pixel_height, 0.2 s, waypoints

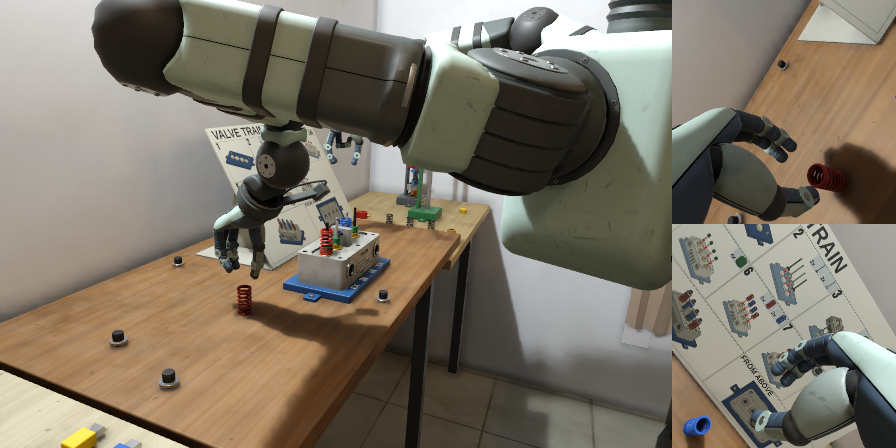R 22 158 1086, 0 100 0, -95 0 30, 34, tips 12 16 104, 20 63 105, 5 63 105, -8 34 55. L -136 273 699, 0 100 0, 80 0 -60, 35, tips 13 -15 105, 20 -63 105, 5 -63 105, -8 -34 56. Base. Camera 350, 1 27 96, 100 -3 0

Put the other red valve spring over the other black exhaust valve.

R343159191500501500499t500500500i500500500m500500500r500500500 L242270071500500500499t500500500i500499500m500499500r500500500 B500500500
